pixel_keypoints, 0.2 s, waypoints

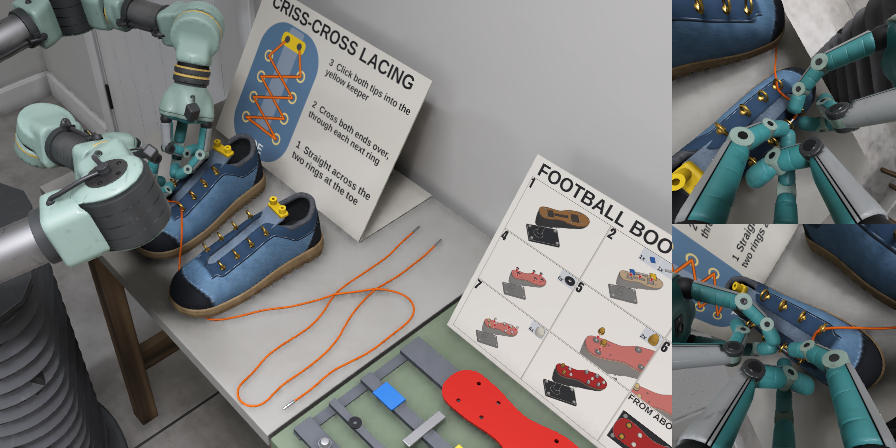R -287 -74 1367, 56 22 80, -47 88 8, 18, tips 0 24 114, 12 6 146, -11 7 147. L -267 -88 1385, -18 96 22, -70 3 -71, 10, tips 0 -28 100, 5 1 144, -6 2 144. Base. Camera 1000, 0 -72 -70

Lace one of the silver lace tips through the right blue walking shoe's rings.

R258401485322414486309448486t500500499i501500500m500500500 L336308488333417497352411498t500500500i483502490m514501492 B500501500
